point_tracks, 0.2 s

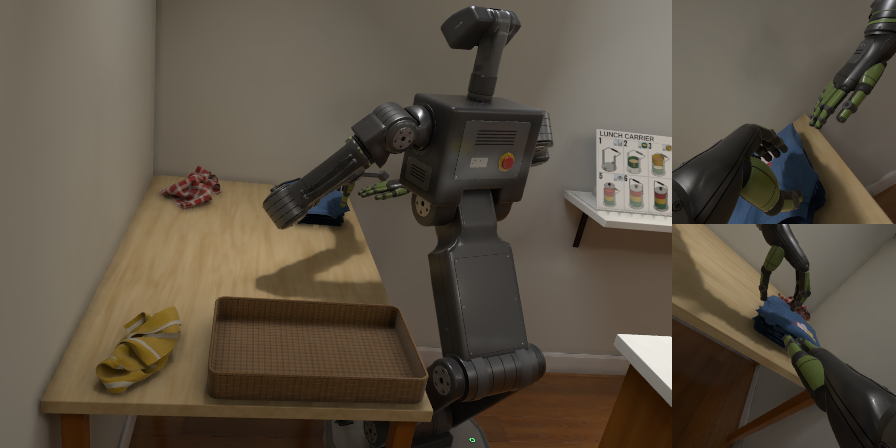R 171 -45 1981, -36 84 41, -93 -36 -10, 30, tips 55 104 75, 27 144 97, 4 153 102, -18 145 97, -40 123 85. L 21 -89 1866, -16 70 70, 3 71 -70, 57, tips 15 -11 125, 21 -83 125, 4 -83 125, -12 -83 122, -28 -85 109. Base. Camera 722, 13 -92 -38
0: (401.2, 178.3, 1.931)
1: (393.4, 212.3, 1.983)
2: (379.6, 206.9, 1.978)
3: (0.055, 0.104, 0.075)
4: (0.027, 0.144, 0.097)
5: (0.004, 0.153, 0.102)
6: (-0.018, 0.145, 0.097)
7: (-0.040, 0.123, 0.085)
10: (348.5, 165.3, 1.782)
11: (342.2, 203.0, 1.840)
12: (341.2, 186.4, 1.893)
13: (0.015, -0.011, 0.125)
14: (0.021, -0.083, 0.125)
15: (0.004, -0.083, 0.125)
16: (-0.012, -0.083, 0.122)
17: (-0.028, -0.085, 0.109)
base: (0.000, 0.000, 0.000)

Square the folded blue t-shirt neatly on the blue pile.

0: (401.3, 178.3, 1.931)
1: (393.4, 212.3, 1.983)
2: (379.8, 207.0, 1.978)
3: (0.056, 0.104, 0.075)
6: (-0.017, 0.144, 0.098)
7: (-0.040, 0.122, 0.085)
10: (348.7, 161.2, 1.793)
11: (342.0, 200.6, 1.835)
12: (340.8, 186.3, 1.895)
